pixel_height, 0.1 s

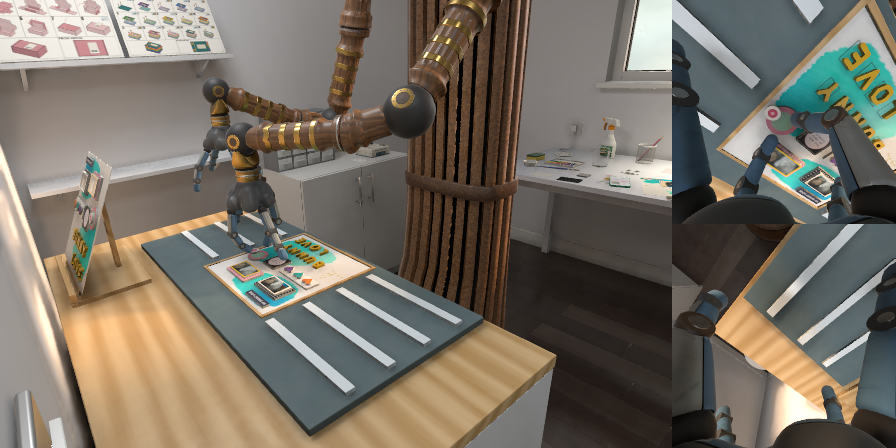R -374 350 1356, 0 100 0, -79 0 -61, 195, tips 0 -110 179, 146 0 158, 0 109 178, -146 0 158. L -240 451 1045, 0 100 0, 79 0 61, 33, tips 0 26 179, 146 0 157, 0 -26 179, -139 0 163. Base. Camera 505, -2 36 93, 100 6 0

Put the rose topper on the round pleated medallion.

R228179155500500500500t500500500i499500500r500500500 L256242056500500500501t500500500i500500500m500500500r497500497 B500500500
